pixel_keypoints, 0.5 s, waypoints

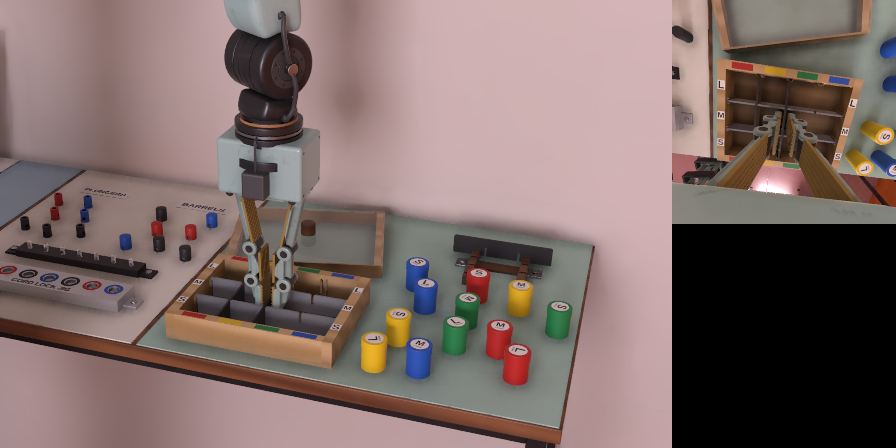R -92 97 1403, -2 90 43, 95 14 -26, 12. Base. Camera 740, 2 -90 -43

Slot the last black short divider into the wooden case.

R443439490432553491453559490 B500500500
